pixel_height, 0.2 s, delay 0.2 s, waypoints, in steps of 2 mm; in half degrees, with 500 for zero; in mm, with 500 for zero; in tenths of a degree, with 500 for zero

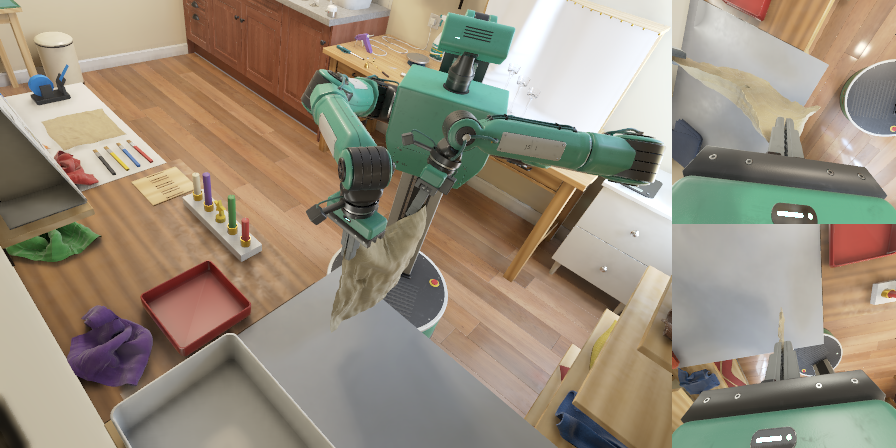R 110 591 570, 3 100 4, -70 -1 71, 2. L 263 591 717, -27 94 -19, 43 29 85, 2. Base. Camera 1727, 10 67 74, 99 -14 0

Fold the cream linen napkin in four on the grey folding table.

R347251568501501499498 L412211568497515493498 B500500500
